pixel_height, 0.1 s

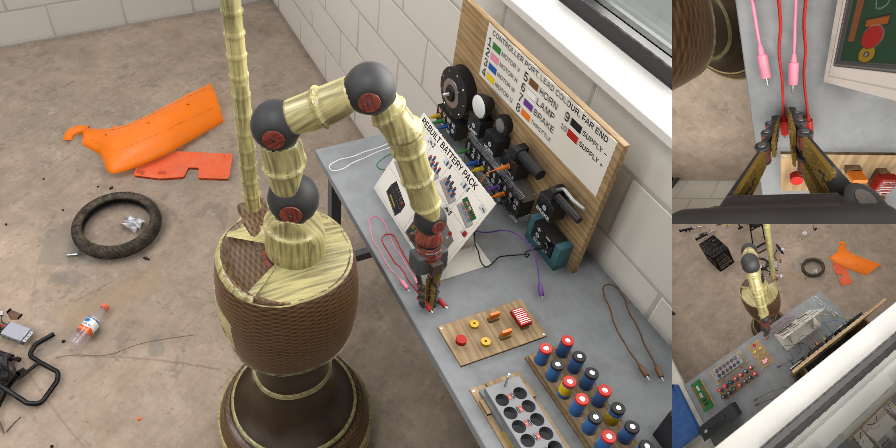R 263 1459 1116, 6 99 -14, 91 1 42, 12. Base. Camera 1483, 1 72 69, 100 -1 0

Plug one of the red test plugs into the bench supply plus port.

R428293052501496500494 B500500500
